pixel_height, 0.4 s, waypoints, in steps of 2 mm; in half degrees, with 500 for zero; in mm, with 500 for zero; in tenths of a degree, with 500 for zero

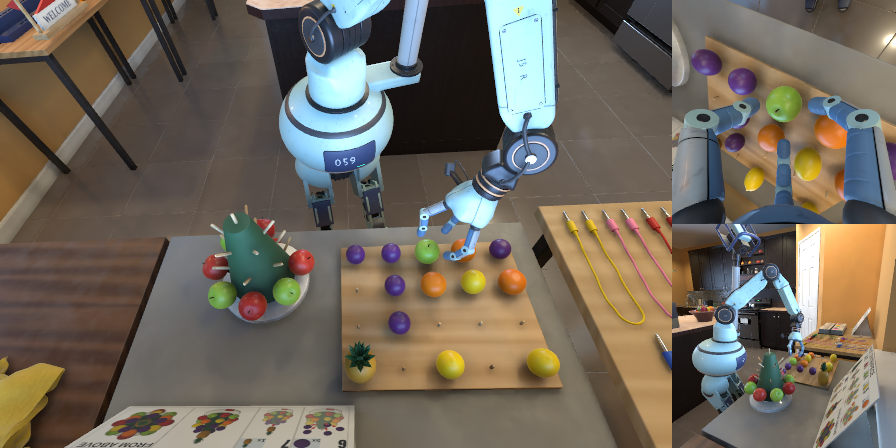R 179 582 391, -39 92 -6, 91 38 -20, 63, tips 0 -39 147, 35 19 146, -35 20 146. Base. Camera 1426, -6 80 60, 100 7 0

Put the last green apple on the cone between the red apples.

R429247404500500500501t500499500i500500500m501500500 B500500500
